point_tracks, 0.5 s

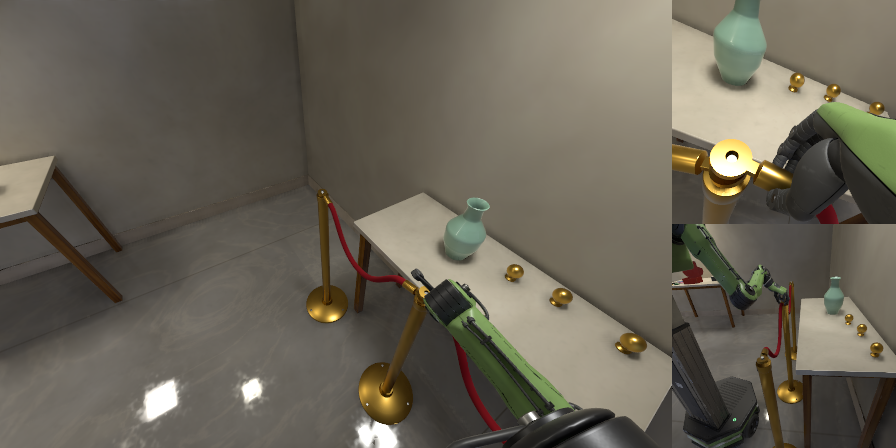R 283 227 690, -10 61 79, 90 -28 33, 21, tips 15 28 124, 23 64 125, 7 64 125, -10 43 56. Base. Camera 1547, 0 -74 -67
0: (462.3, 289.6, 0.595)
1: (434.6, 310.7, 0.683)
2: (446.3, 304.7, 0.697)
3: (0.015, 0.028, 0.124)
4: (0.023, 0.064, 0.125)
5: (0.007, 0.064, 0.125)
6: (-0.010, 0.043, 0.056)
base: (0.000, 0.000, 0.000)

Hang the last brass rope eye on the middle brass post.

0: (461.0, 292.8, 0.606)
1: (435.7, 312.3, 0.695)
2: (442.9, 308.3, 0.705)
3: (0.019, 0.058, 0.113)
4: (0.021, 0.049, 0.119)
5: (0.006, 0.050, 0.119)
